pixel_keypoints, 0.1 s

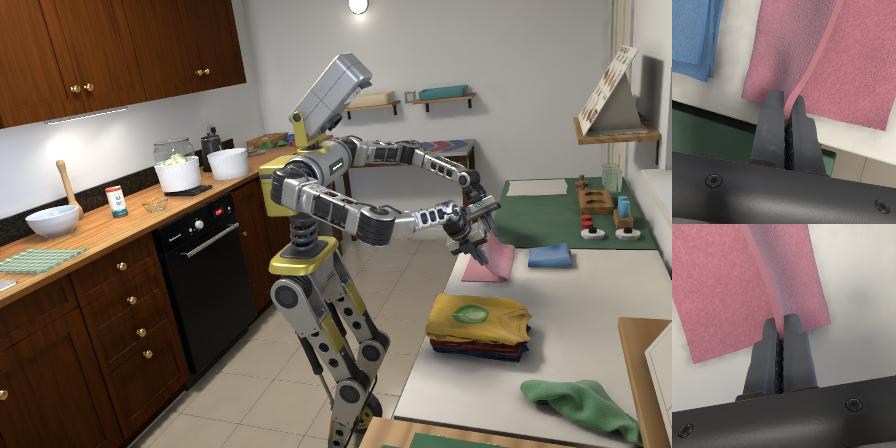R 441 108 1516, 62 67 40, 76 -40 -51, 3. L 535 34 1713, 35 91 -21, -76 41 51, 3. Base. Camera 1501, -14 -94 -31

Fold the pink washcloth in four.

R619518507640557503643554506 L637470505652518502655515505 B500500500
